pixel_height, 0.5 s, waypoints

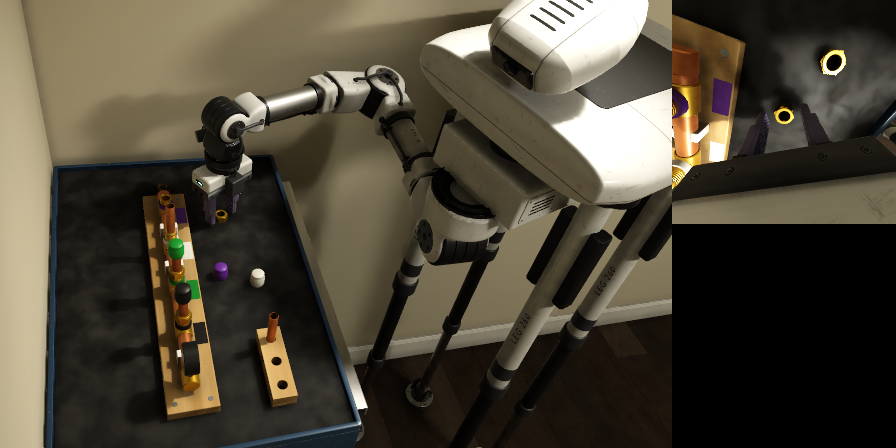R -92 903 947, 0 100 0, 66 0 75, 43. Base. Camera 923, 11 69 72, 99 -15 0

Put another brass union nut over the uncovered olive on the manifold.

R220213014500500500460
